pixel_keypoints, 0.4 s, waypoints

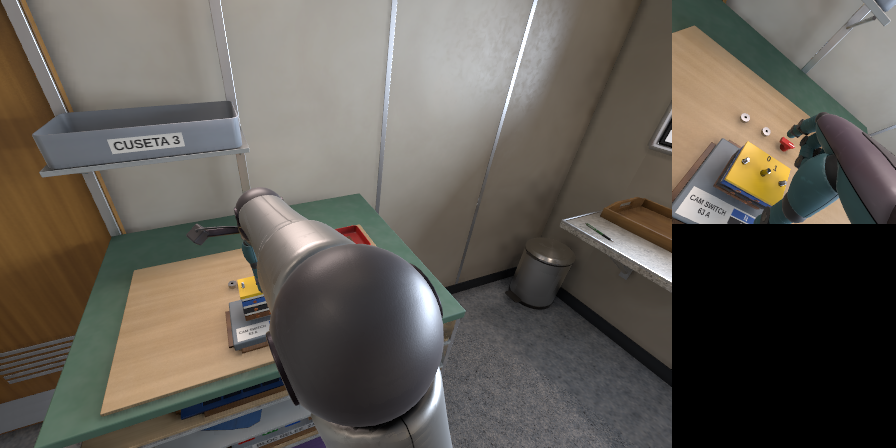R -172 97 705, 0 83 55, -34 -52 78, 71, tips 15 -12 123, 15 105 124, 6 44 75, -10 40 66, -21 39 60. Base. Camera 626, 0 -84 -55

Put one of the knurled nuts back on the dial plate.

R408474609417549621414528578t500524502i500475502m500500500r500500500l501500500 B500500500
